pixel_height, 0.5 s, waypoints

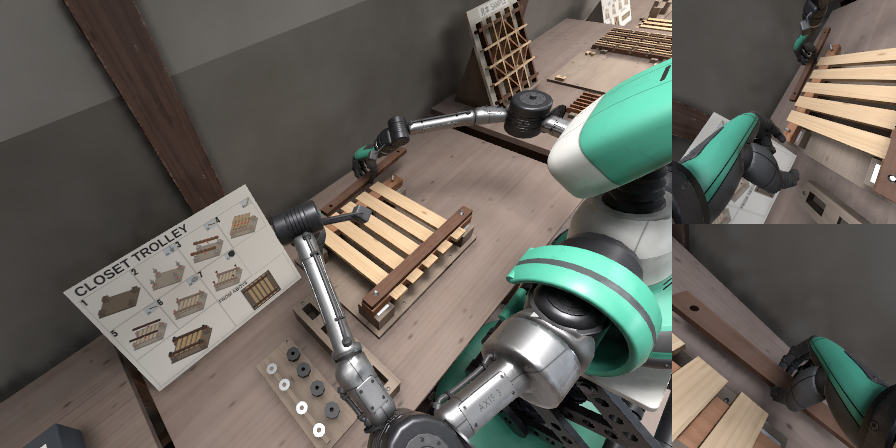R 28 681 828, -1 100 0, -80 0 61, 24, tips 16 26 125, 21 66 126, 4 65 125, -13 63 122, -28 61 109. L -94 541 435, 0 100 1, 16 1 -99, 30, tips 15 -16 124, 15 -78 125, 6 -44 74, -10 -40 66, -21 -39 60. Base. Camera 758, -7 73 68, 99 10 0

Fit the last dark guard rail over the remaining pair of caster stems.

R355181148500498498485t500525492i500484495m500495498r501497499l500500500 L317246217500500500499t500500500i500500500m500500500r500500499l500500500 B500500500
